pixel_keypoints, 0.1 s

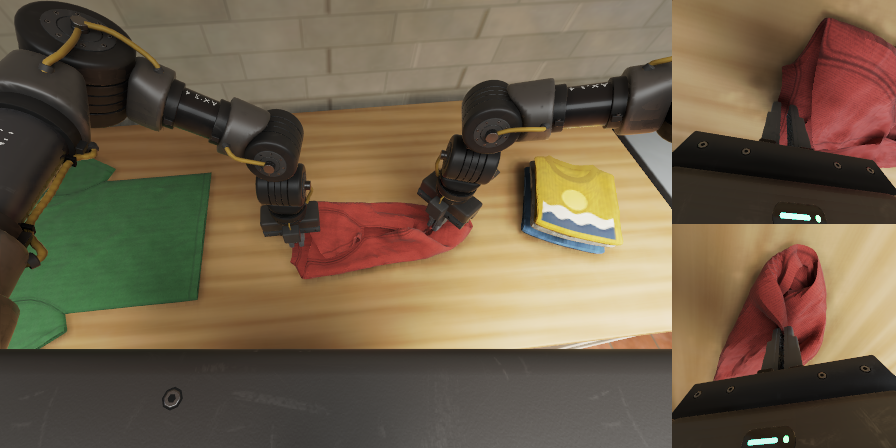R 218 -2 696, 0 50 87, 65 66 -38, 3. L -88 38 705, 0 50 87, 99 -9 5, 10. Base. Head 0 60. Camera 645, 0 -50 -87

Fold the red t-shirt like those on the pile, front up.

R617443491596488490602496494 L453481501466523501453525501 B500500500 E499500
